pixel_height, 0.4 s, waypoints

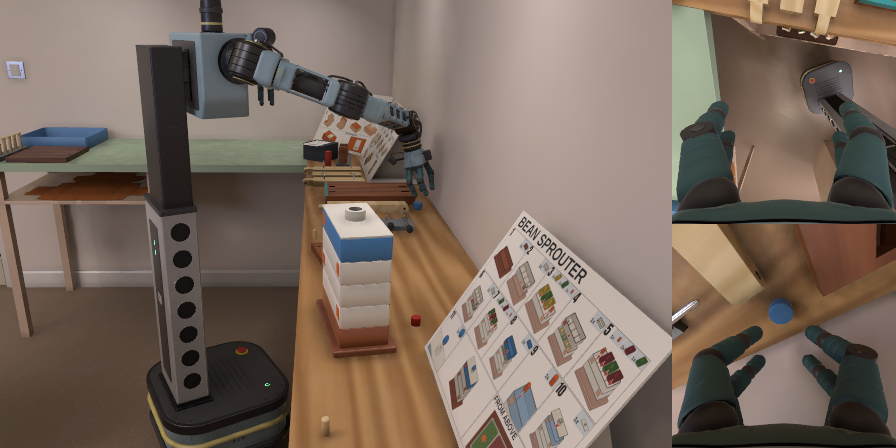R 286 474 1730, 29 95 -8, 46 -6 89, 43, tips 19 -30 131, 19 30 131, -19 29 131, -19 -30 131. L -257 241 2109, 0 100 0, 17 0 -99, 112, tips 19 66 131, 19 -66 131, -19 -66 131, -19 66 131. Base. Camera 543, 0 32 95, 100 -1 0

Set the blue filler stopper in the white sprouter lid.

R422200032500483499494t500505500i500495500m500495500r500504500 L265099302500500500500i500500500m500500500 B500500500
